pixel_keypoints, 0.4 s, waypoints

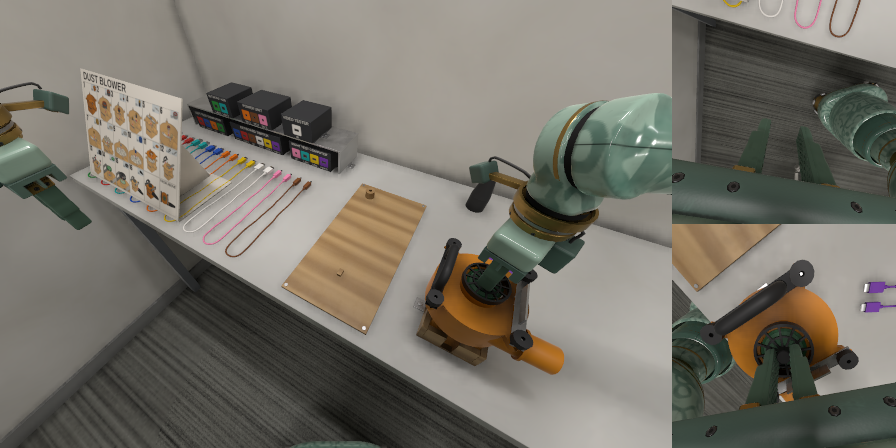R 228 77 367, 2 67 74, 77 -48 42, 14. L -397 -13 375, 1 67 74, 88 35 -33, 30. Base. Head 0 48. Camera 1292, 0 -67 -74

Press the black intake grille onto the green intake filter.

R697501519648587523654576506 L155376500 B500500500
